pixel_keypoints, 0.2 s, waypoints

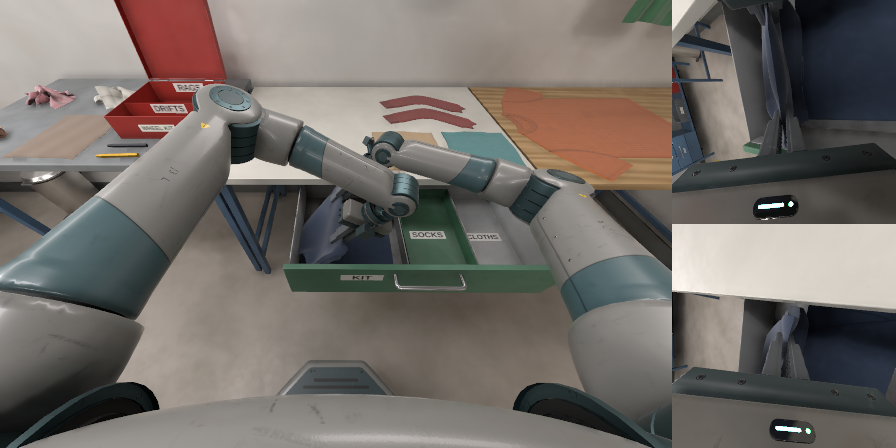R 0 -83 768, -50 39 77, 86 31 40, 8. L 1 45 667, -51 40 76, 86 31 40, 8. Base. Head 0 51. Camera 701, 0 -62 -79

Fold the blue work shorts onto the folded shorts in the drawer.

R531439527508466528513468522 L538503533515528526510525531 B499500500
